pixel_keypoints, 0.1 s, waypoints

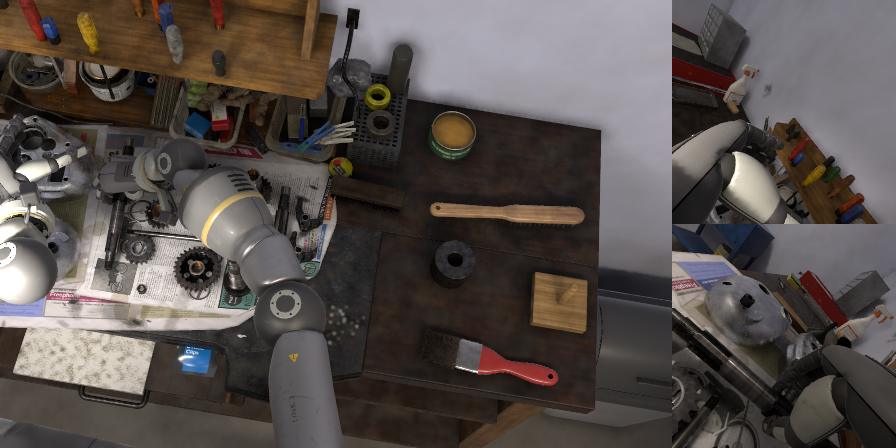R -363 -44 1330, -21 29 93, -97 -16 -17, 19, tips 13 23 104, 20 54 105, 4 55 105, -8 33 51, -17 32 46. L -358 -109 988, 42 -67 62, 91 37 -21, 81, tips 13 10 103, 18 -89 104, 3 -90 105, -11 -90 102, -24 -88 86. Camera 1254, 6 -40 -91

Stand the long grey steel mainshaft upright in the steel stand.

R280417486291457487276453488t503530487i498485494m500486494r500500501l500501500 L151461500
